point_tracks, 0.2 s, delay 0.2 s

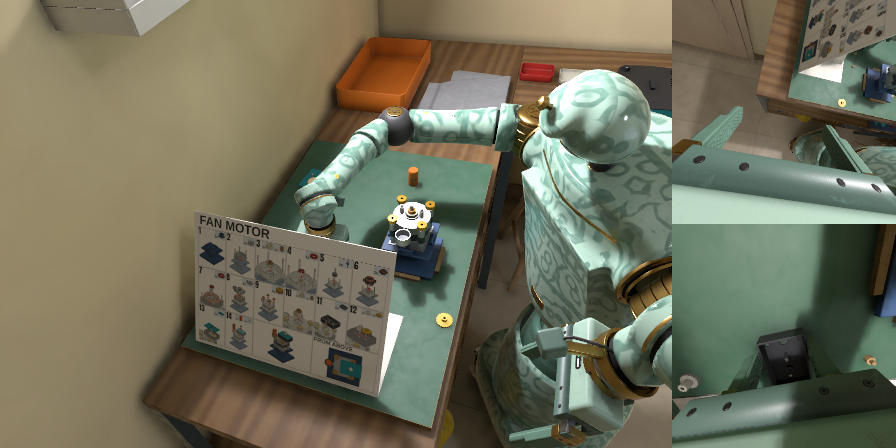R -20 94 1130, 11 69 72, 96 10 -25, 57. L 242 213 587, -37 50 78, 36 -70 61, 110. Base. Camera 1728, -11 -69 -72
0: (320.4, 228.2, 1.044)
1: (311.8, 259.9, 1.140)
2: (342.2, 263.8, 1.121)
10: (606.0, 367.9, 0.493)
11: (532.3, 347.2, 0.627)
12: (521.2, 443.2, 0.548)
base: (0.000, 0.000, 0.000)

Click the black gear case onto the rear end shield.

0: (328.7, 204.6, 0.997)
1: (321.0, 240.1, 1.091)
2: (348.8, 243.3, 1.075)
10: (606.2, 367.9, 0.493)
11: (532.4, 347.2, 0.627)
12: (521.3, 443.2, 0.547)
